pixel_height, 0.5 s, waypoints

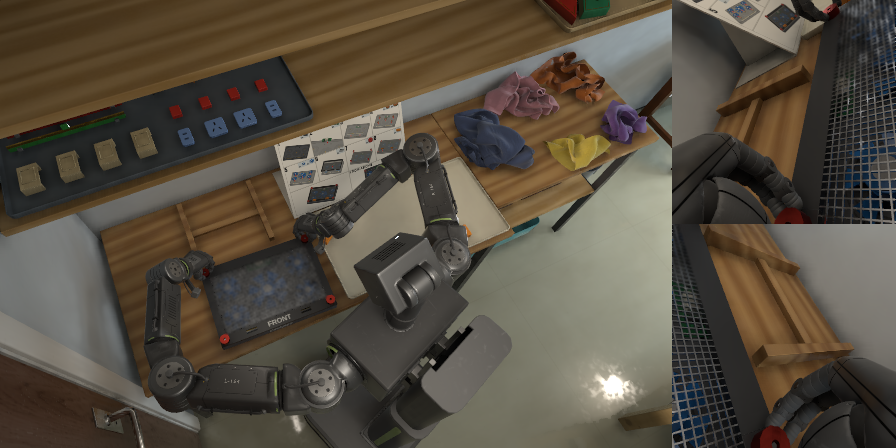R -41 1312 650, 0 100 0, -85 0 52, 17, tips 11 24 104, 20 53 105, 5 53 105, -9 36 47, -18 35 43. L -324 1312 532, 0 100 1, -47 1 -88, 16, tips 13 -24 104, 19 -51 105, 6 -54 105, -9 -37 47, -19 -35 42. Base. Camera 1362, 4 88 47, 100 -4 0

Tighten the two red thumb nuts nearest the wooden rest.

R304237050500501500485t513528488i497488496m499488495r500499500l501500501 L204272050500508500485t498475490i499510496m499510496r501501501l501500501 B500500500
